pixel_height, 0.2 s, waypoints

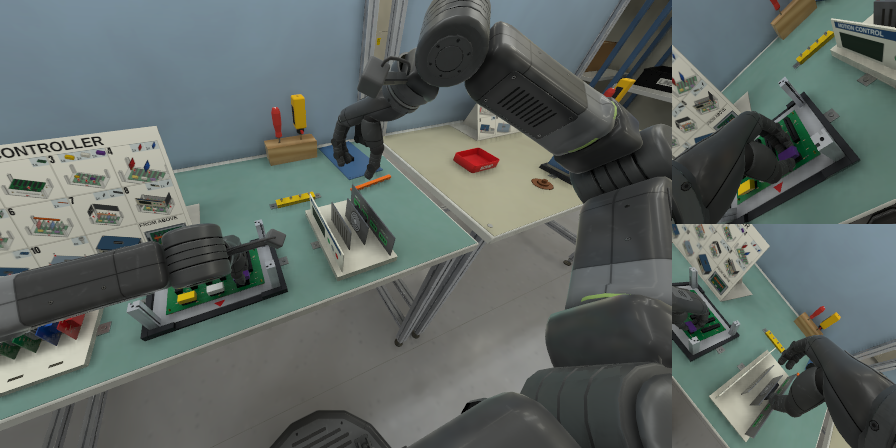R 42 232 388, 0 100 0, -68 0 74, 46, tips 15 16 124, 24 77 125, 6 78 125, -10 40 66, -21 40 60. L -197 450 295, 1 100 -1, 37 -1 -93, 10, tips 15 -34 124, 24 -59 125, 6 -59 125, -10 -43 56, -22 -42 51. Base. Camera 503, 2 70 71, 100 -2 0

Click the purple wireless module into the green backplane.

R355164270500500500499t500500500i500500500m500500500r500500499l500500500 L239275048499497501490t502478492i498511496m500511495r500500500l500500500 B500500500
